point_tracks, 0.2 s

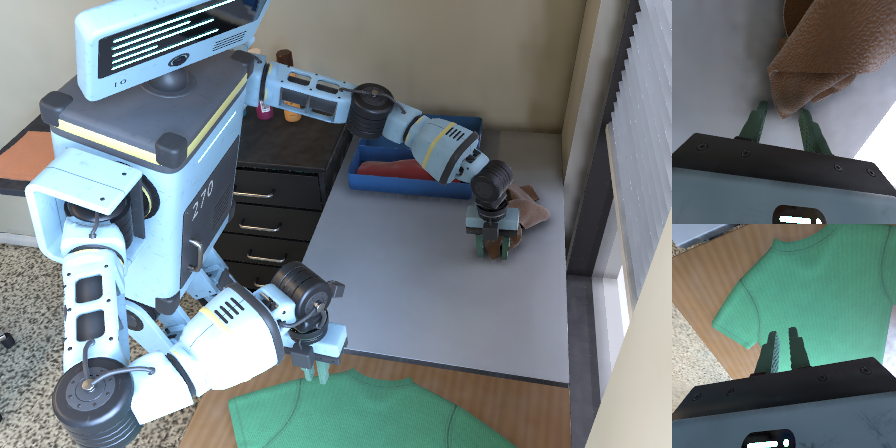R -33 256 1047, 9 75 66, 95 14 -29, 15. L 367 67 1434, 17 76 63, 94 7 -33, 44. Base. Camera 1038, -8 -75 -66
0: (307.3, 328.2, 0.968)
1: (306.1, 370.8, 1.052)
2: (325.3, 375.1, 1.042)
10: (491.3, 211.9, 1.359)
11: (506.0, 252.7, 1.423)
12: (477.8, 250.4, 1.445)
base: (0.000, 0.000, 0.000)

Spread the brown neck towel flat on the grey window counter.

0: (307.8, 328.4, 0.968)
1: (306.6, 370.9, 1.052)
2: (325.8, 375.2, 1.042)
10: (490.7, 212.8, 1.362)
11: (497.1, 252.9, 1.432)
12: (486.3, 252.1, 1.440)
